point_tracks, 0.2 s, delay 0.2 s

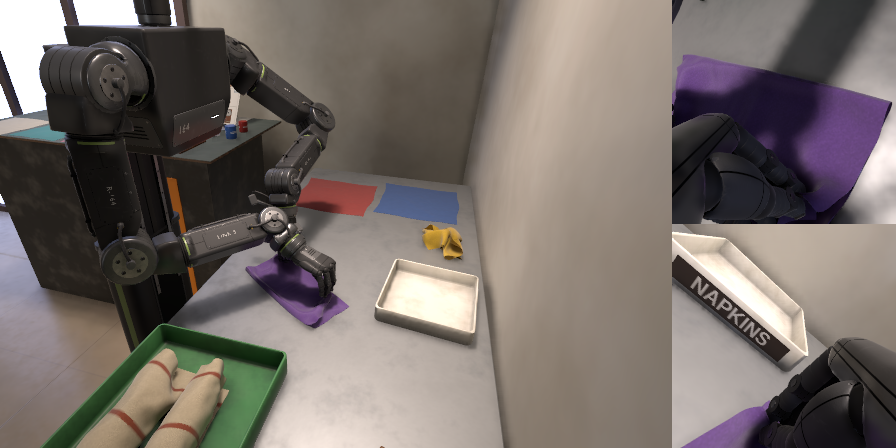R -16 152 880, 25 91 34, 86 -5 -51, 0, tips 14 31 104, 19 39 104, 4 32 102, -10 38 103, -23 40 92. L -142 85 997, -10 66 74, -21 -74 64, 0, tips 12 -36 105, 18 -46 106, 5 -45 108, -11 -38 102, -23 -40 92. Base. Camera 1383, 3 -88 -48
0: (314.5, 242.2, 0.840)
1: (324.7, 287.6, 0.885)
2: (331.9, 287.9, 0.875)
3: (0.014, 0.031, 0.104)
4: (0.019, 0.039, 0.104)
5: (0.004, 0.032, 0.102)
6: (-0.010, 0.038, 0.103)
7: (-0.023, 0.040, 0.092)
10: (281.3, 225.3, 0.908)
11: (281.2, 252.1, 1.003)
12: (282.0, 258.1, 0.990)
13: (0.012, -0.036, 0.105)
14: (0.018, -0.046, 0.106)
15: (0.005, -0.045, 0.108)
16: (-0.011, -0.038, 0.102)
17: (-0.023, -0.040, 0.092)
base: (0.000, 0.000, 0.000)

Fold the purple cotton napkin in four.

0: (314.3, 243.8, 0.840)
1: (324.6, 289.1, 0.885)
2: (331.8, 289.4, 0.875)
3: (0.015, 0.053, 0.094)
4: (0.016, 0.026, 0.098)
5: (0.005, 0.032, 0.101)
10: (280.5, 226.6, 0.909)
11: (280.3, 253.3, 1.004)
12: (281.2, 259.3, 0.992)
13: (0.016, -0.065, 0.092)
14: (0.016, -0.028, 0.099)
15: (0.004, -0.032, 0.101)
